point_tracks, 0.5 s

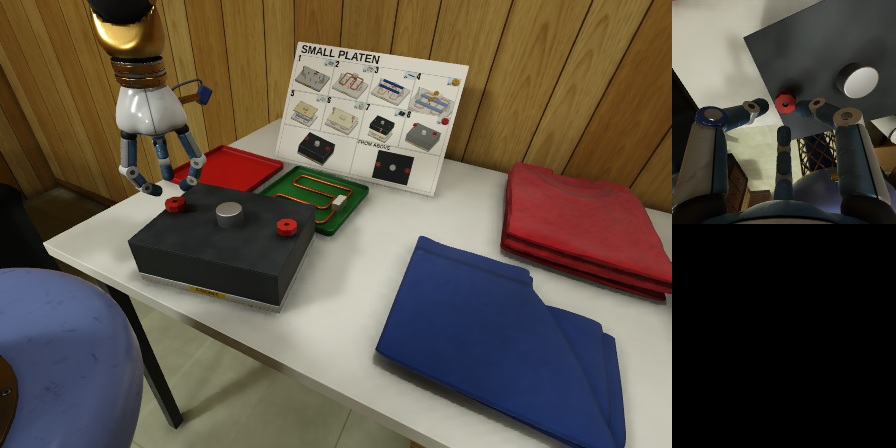R -261 -66 532, -7 80 60, 45 56 -70, 33, tips 0 -28 145, 20 11 145, -20 11 145. Camera 416, 7 -80 -60
0: (148.2, 103.6, 0.461)
1: (166.7, 173.2, 0.551)
2: (170.2, 189.3, 0.514)
3: (0.000, -0.028, 0.145)
4: (0.020, 0.011, 0.145)
5: (-0.020, 0.011, 0.145)

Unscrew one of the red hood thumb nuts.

0: (147.9, 106.2, 0.464)
1: (167.2, 172.9, 0.559)
2: (169.9, 192.8, 0.514)
3: (0.000, -0.030, 0.146)
4: (0.026, 0.015, 0.146)
5: (-0.026, 0.015, 0.147)
